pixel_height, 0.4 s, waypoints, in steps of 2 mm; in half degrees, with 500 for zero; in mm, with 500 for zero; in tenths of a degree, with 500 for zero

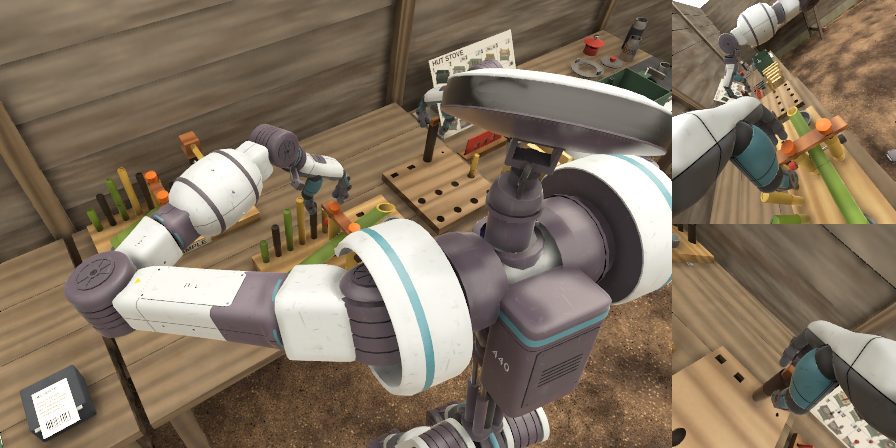R 322 1029 1303, 0 100 1, -75 0 66, 45, tips 21 25 153, 30 91 154, 5 91 154. L -16 948 890, 1 100 -1, -84 0 -54, 59, tips 21 -18 153, 30 -98 154, 6 -98 154. Base. Camera 1985, 1 76 65, 100 -1 0

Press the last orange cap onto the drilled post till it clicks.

R432125478500500500500t500500500i500500500m500500500 L319206512500500500499t500500500i500500500m500501500 B500500500
